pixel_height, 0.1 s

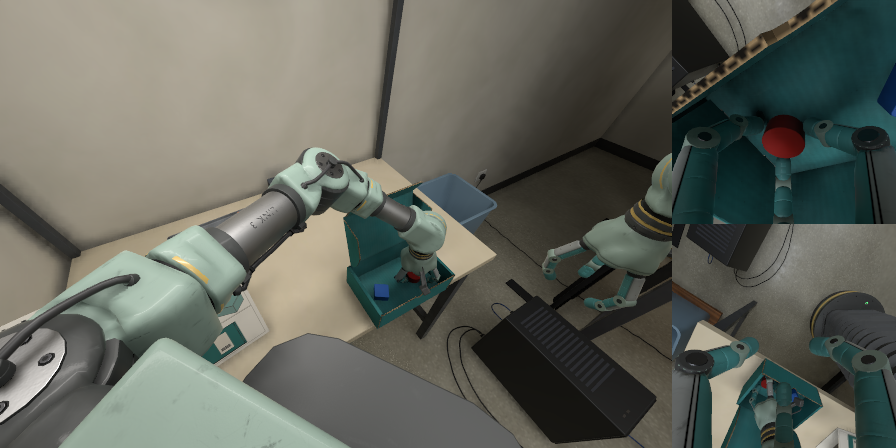R 441 417 245, 0 100 0, -82 0 -57, 60, tips 0 -38 147, 33 19 147, -33 19 147. L 229 656 413, 13 98 16, -87 19 -46, 47, tips 0 31 145, 27 -16 146, -28 -17 146. Base. Camera 678, 0 73 68, 100 0 0

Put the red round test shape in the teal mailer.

R576281262500500500501t500500500i500500500m500500500 L413273021500500500512t500510502i504498501m496498501 B500500500
